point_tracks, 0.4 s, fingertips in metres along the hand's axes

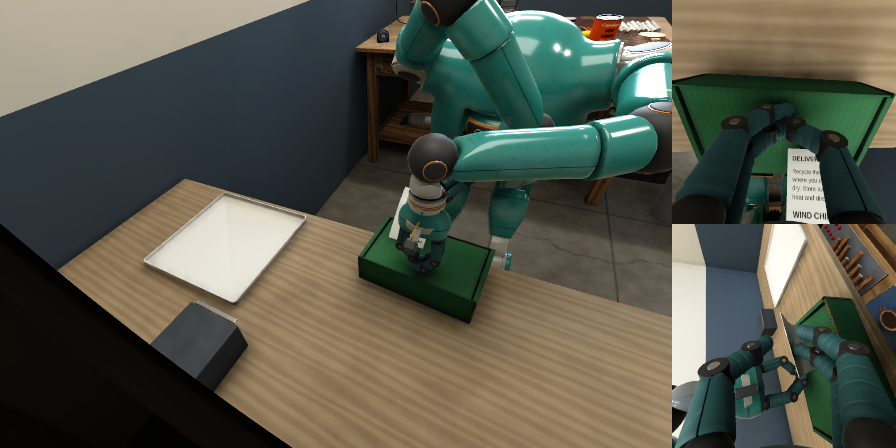R 182 -69 669, -86 48 18, 42 48 77, 23, tips 0 -21 145, 12 20 146, -12 18 146. L 161 76 630, 8 73 68, -85 -30 43, 0, tips 0 -2 141, 12 2 142, -12 4 142. Base. Camera 576, -8 -73 -67
0: (476.6, 160.2, 0.647)
1: (420.1, 183.8, 0.652)
2: (424.6, 195.3, 0.685)
3 thumb: (0.000, -0.021, 0.145)
4 index: (0.012, 0.020, 0.146)
5 middle: (-0.012, 0.018, 0.146)
10: (423.5, 215.9, 0.549)
11: (412.4, 259.9, 0.635)
12: (422.2, 263.5, 0.626)
13 thumb: (0.000, -0.002, 0.141)
14 index: (0.012, 0.002, 0.142)
15 middle: (-0.012, 0.004, 0.142)
base: (0.000, 0.000, 0.000)

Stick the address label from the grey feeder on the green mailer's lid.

0: (475.9, 160.4, 0.646)
1: (419.2, 183.8, 0.651)
2: (423.8, 195.7, 0.684)
4 index: (0.012, 0.021, 0.146)
5 middle: (-0.012, 0.020, 0.146)
10: (422.9, 218.2, 0.552)
11: (412.2, 261.5, 0.638)
12: (421.9, 265.1, 0.629)
13 thumb: (0.000, -0.023, 0.126)
14 index: (0.012, 0.018, 0.133)
15 middle: (-0.012, 0.019, 0.133)
